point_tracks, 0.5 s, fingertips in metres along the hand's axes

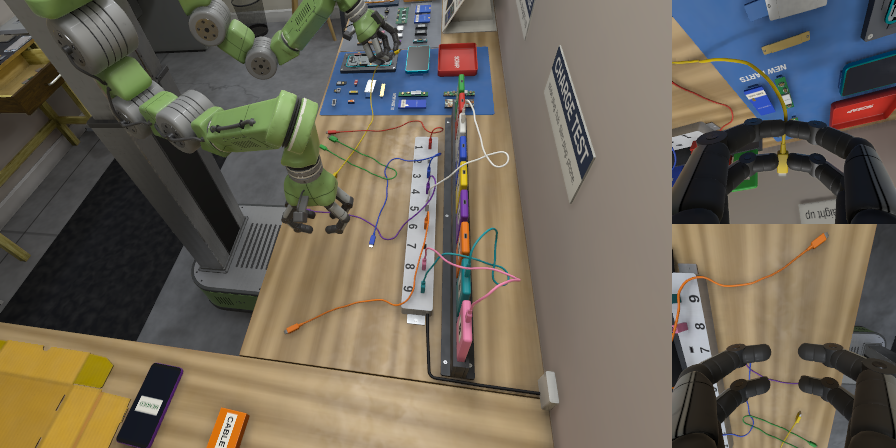R -28 2 773, 15 61 78, -98 -1 20, 24, tips 19 -19 131, 18 21 131, -18 22 131, -18 -22 131. L 164 -493 1144, 65 57 50, 42 -82 39, 0, tips 18 6 131, 18 -5 131, -18 -13 129, -18 11 130. Base. Camera 756, -14 -61 -78
0: (308.6, 182.6, 0.679)
1: (331.8, 224.3, 0.768)
2: (310.3, 224.1, 0.777)
3 thumb: (0.019, -0.019, 0.131)
4 index: (0.018, 0.021, 0.131)
5 middle: (-0.018, 0.022, 0.131)
6 ring: (-0.018, -0.022, 0.131)
10: (365.6, 22.9, 1.084)
11: (391.8, 54.3, 1.148)
12: (389.3, 58.7, 1.140)
13 thumb: (0.018, 0.006, 0.131)
14 index: (0.018, -0.005, 0.131)
15 middle: (-0.018, -0.013, 0.129)
16 ring: (-0.018, 0.011, 0.130)
base: (0.000, 0.000, 0.000)

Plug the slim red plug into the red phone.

0: (317.9, 144.2, 0.767)
1: (338.9, 183.0, 0.859)
2: (323.7, 188.3, 0.859)
3 thumb: (0.019, -0.018, 0.130)
4 index: (0.018, 0.013, 0.129)
5 middle: (-0.018, 0.015, 0.129)
6 ring: (-0.018, -0.015, 0.129)
10: (365.5, 22.8, 1.085)
11: (391.7, 54.1, 1.148)
12: (389.2, 58.5, 1.141)
13 thumb: (0.018, -0.015, 0.111)
14 index: (0.018, 0.027, 0.099)
15 middle: (-0.018, 0.018, 0.104)
16 ring: (-0.018, -0.020, 0.103)
